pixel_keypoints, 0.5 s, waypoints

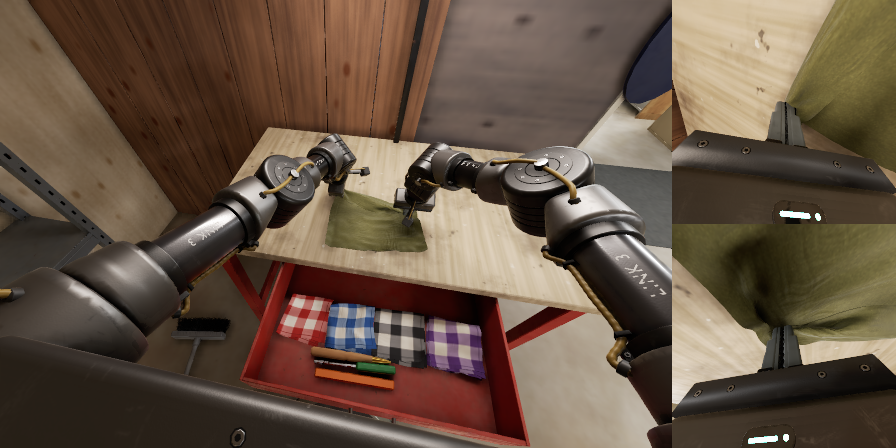R 235 -41 839, 7 31 95, -98 -13 12, 3. L 16 -128 905, 9 17 98, -16 98 -16, 1. Base. Camera 1457, 0 -64 -77

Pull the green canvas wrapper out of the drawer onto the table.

R578458500575481500565480501 L501427500503452499504438501 B500500500
